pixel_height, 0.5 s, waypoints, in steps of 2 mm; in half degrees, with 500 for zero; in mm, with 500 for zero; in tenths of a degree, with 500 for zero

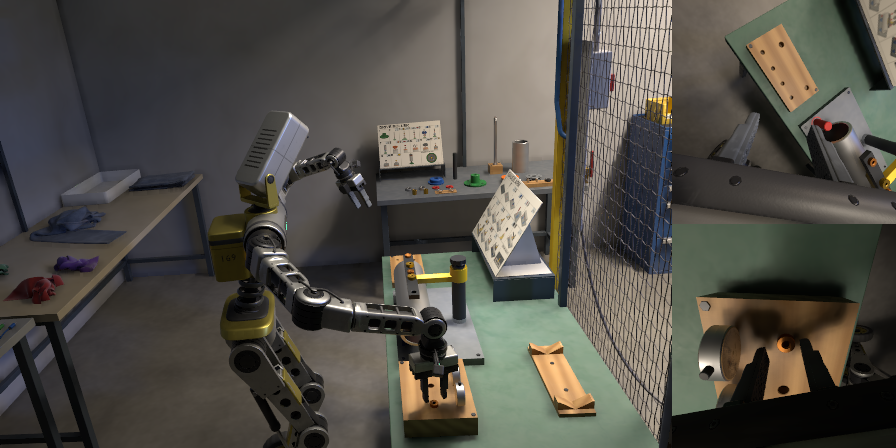R 161 910 1145, 0 100 1, -98 0 -21, 37. L 37 676 1987, 41 91 3, 61 -25 -75, 56. Base. Camera 1775, -3 35 94, 100 10 0

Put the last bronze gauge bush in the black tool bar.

R433399425500500500500 L362203550 B500500500
